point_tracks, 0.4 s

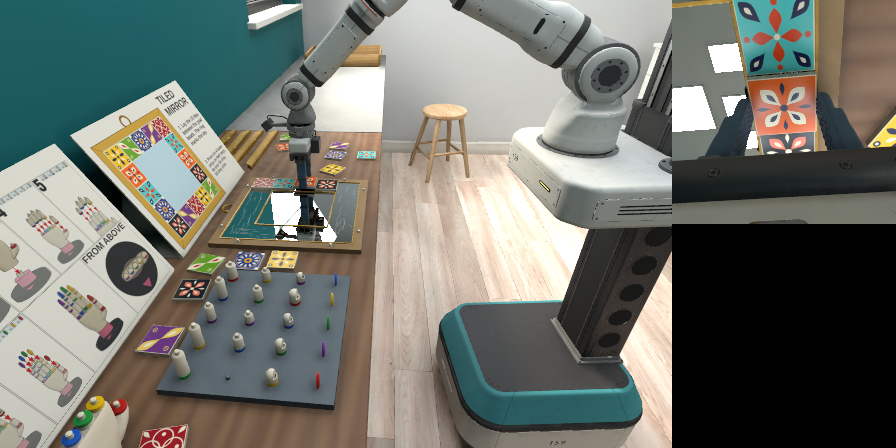R -82 -120 1079, 3 85 53, 11 -53 84, 55. Base. Camera 502, -3 -85 -53
0: (300.7, 133.9, 1.016)
1: (301.6, 183.9, 1.048)
2: (306.5, 171.6, 1.111)
base: (0.000, 0.000, 0.000)

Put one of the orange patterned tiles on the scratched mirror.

0: (301.0, 136.5, 1.019)
1: (302.1, 185.6, 1.055)
2: (306.6, 174.6, 1.111)
